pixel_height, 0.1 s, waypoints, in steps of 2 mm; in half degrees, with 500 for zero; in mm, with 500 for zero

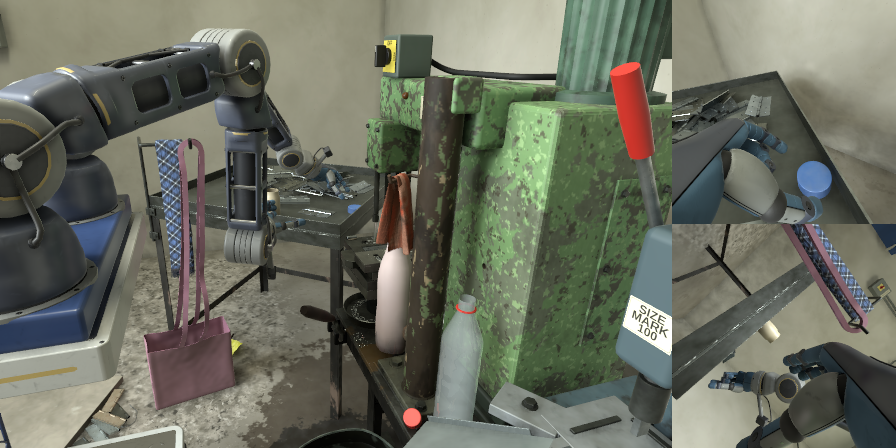R -113 355 984, 68 3 73, -73 0 68, 81, tips 13 -11 103, 18 89 104, 4 90 105, -10 90 102. L 26 384 1277, 63 76 -14, -22 1 -97, 38, tips 13 -4 104, 13 -74 105, 5 -37 62, -9 -34 55. Camera 1066, 0 35 94, 100 -1 0

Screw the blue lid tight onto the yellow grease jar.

R286216355500501500500t500499500i500501500m500500500r500500501 L343191341500500500501t500500500i500499500m500500500r500500500
